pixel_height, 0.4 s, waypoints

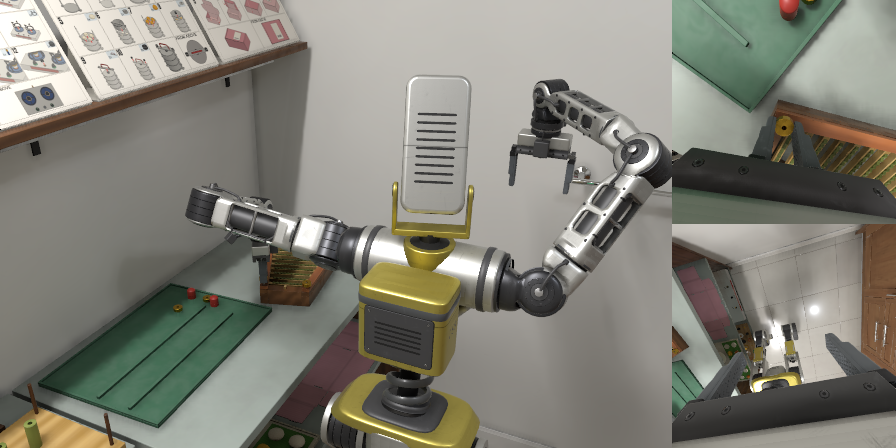R 462 526 1340, 0 100 0, 90 0 -44, 110. L -214 877 1542, 0 100 0, -6 0 100, 23. Base. Camera 960, 0 42 91, 100 1 0

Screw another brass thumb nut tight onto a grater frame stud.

L263277075500500500477 B500500500
